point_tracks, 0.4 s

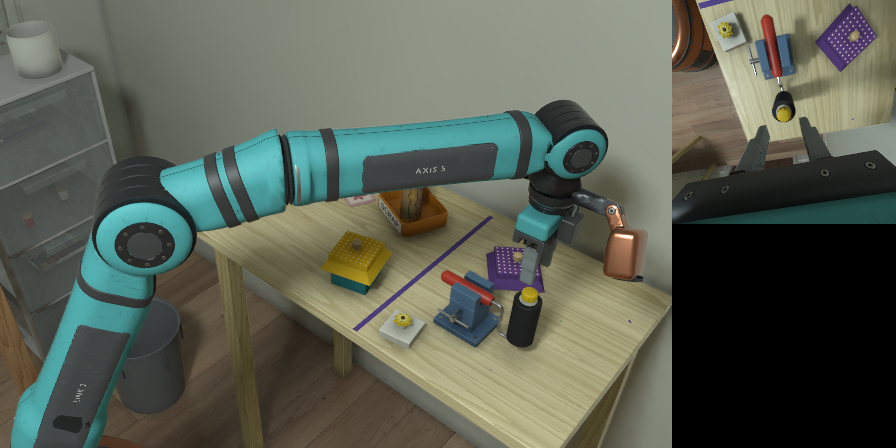R 303 64 1055, 0 78 62, 65 -48 60, 43. Camera 902, -1 -78 -62
0: (550.2, 201.9, 0.980)
1: (525.3, 276.4, 1.036)
2: (545.1, 255.0, 1.073)

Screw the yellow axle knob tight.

0: (555.0, 181.7, 0.958)
1: (529.1, 258.9, 1.014)
2: (549.2, 237.8, 1.052)
